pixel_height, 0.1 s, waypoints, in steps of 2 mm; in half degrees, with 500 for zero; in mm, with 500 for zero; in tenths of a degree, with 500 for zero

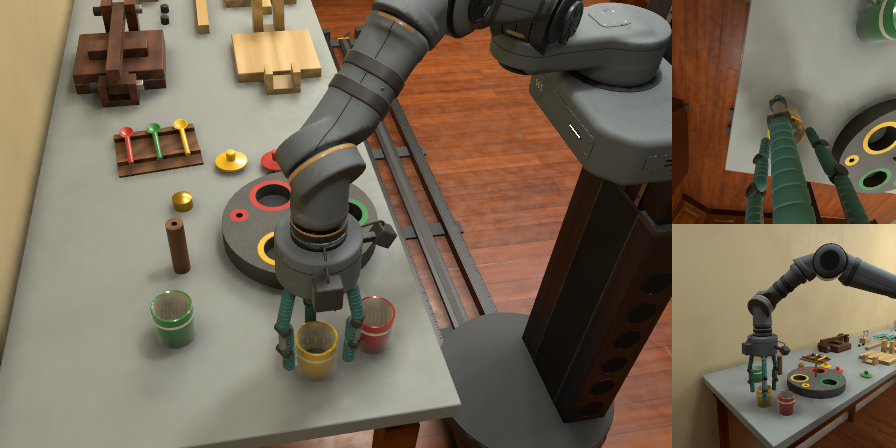R -3 717 544, 0 100 -1, -94 0 33, 74. Base. Camera 1647, 2 68 73, 100 -3 0

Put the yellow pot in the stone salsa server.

R315341465500500500459
